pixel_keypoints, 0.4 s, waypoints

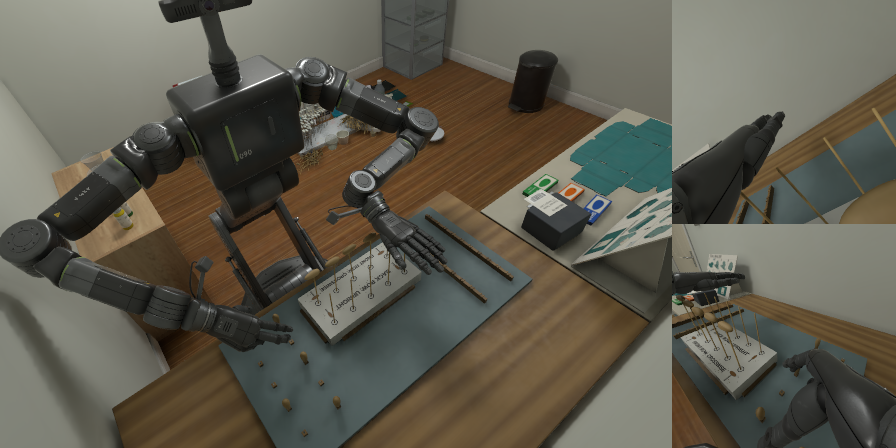R -156 220 887, 40 19 90, 83 34 -44, 96, tips 16 -12 123, 24 104 125, 6 106 126, -10 40 66, -22 39 60. L 163 105 907, 36 89 29, -47 -9 88, 29, tips 56 -104 74, 27 -143 97, 4 -153 102, -18 -145 97, -40 -123 85. Base. Camera 878, -10 -68 -72

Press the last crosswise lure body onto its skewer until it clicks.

R397646500t500500500i500502500m500500500r500500500l500500499 L559495518570560515581565523t500500501i500500500m500501500r500500500l500501500 B500500500
